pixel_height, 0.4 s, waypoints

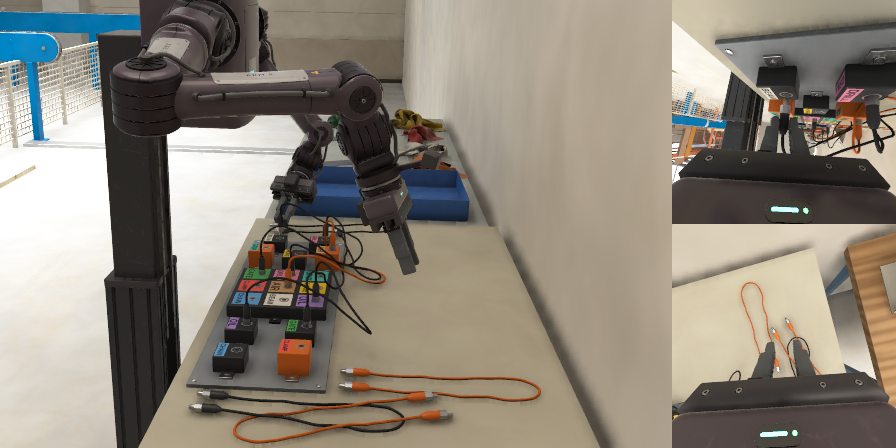R 122 419 1120, 36 93 -8, -23 0 -97, 25. L -125 587 1874, -27 55 -79, 95 3 -31, 14. Base. Camera 670, 1 31 95, 100 -2 0

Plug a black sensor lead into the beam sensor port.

R408261252 L281218081498500500487 B500500500
